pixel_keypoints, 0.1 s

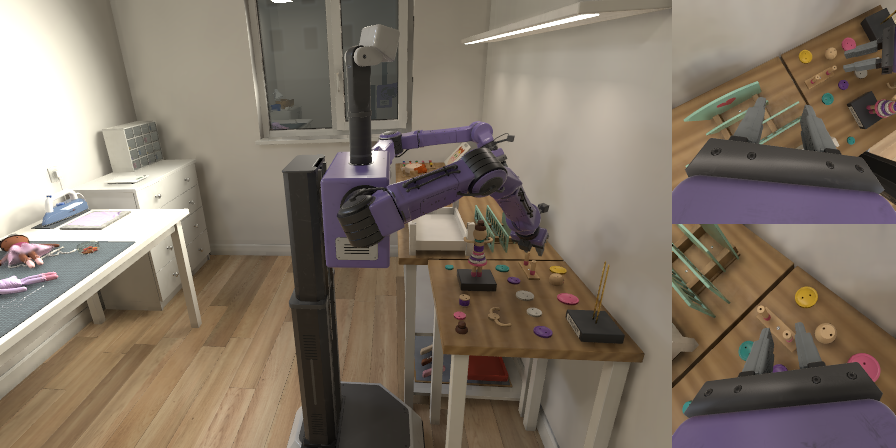R 647 82 1310, 50 49 71, 71 23 -66, 32. L 636 -160 1501, 44 89 -9, -72 29 -63, 50. Base. Camera 1482, -5 -93 -37

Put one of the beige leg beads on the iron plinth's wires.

R689511506688534505704540505 L652393499 B500500500
